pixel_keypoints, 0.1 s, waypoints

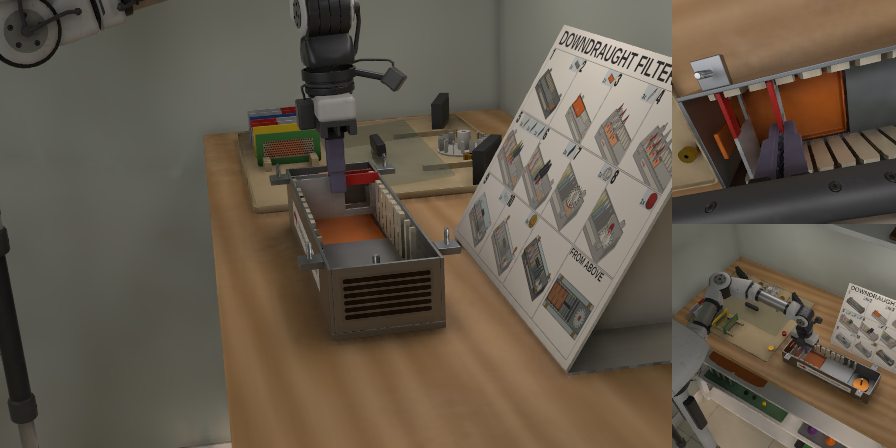R 2 -55 1339, 8 95 30, 15 29 -95, 3. Base. Camera 1232, -6 -95 -30

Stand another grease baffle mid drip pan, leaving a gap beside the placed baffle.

R493309501499441500502445503 B500500500
